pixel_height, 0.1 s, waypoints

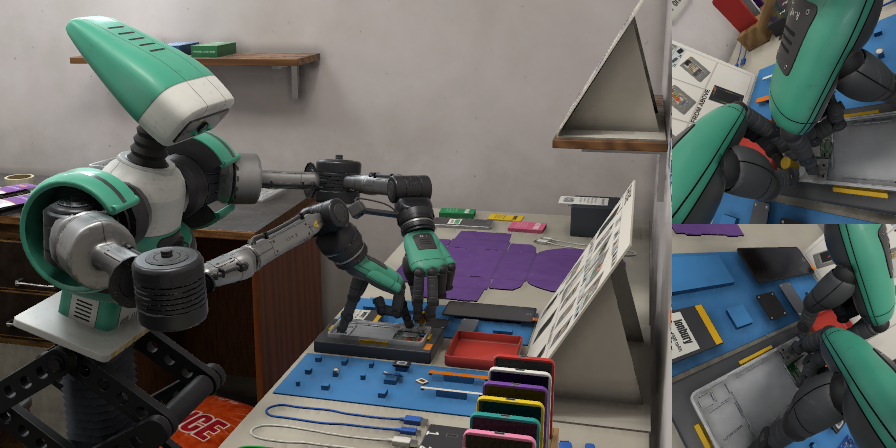R 58 574 1525, -7 100 6, 97 6 23, 71, tips 15 -12 123, 15 105 124, 7 43 74, -10 40 66, -21 39 59. L 133 558 1534, 1 100 -6, -22 6 97, 4, tips 15 -36 125, 24 -55 126, 5 -56 126, -10 -43 56, -22 -41 51. Base. Camera 614, 0 25 97, 100 2 0

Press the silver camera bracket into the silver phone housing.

R376326034500500501499t500501500i500501500m500500500r500500500l499501499 L420311056500500500496t501489497i498507498m501505497r500500500l500500500 B501500500
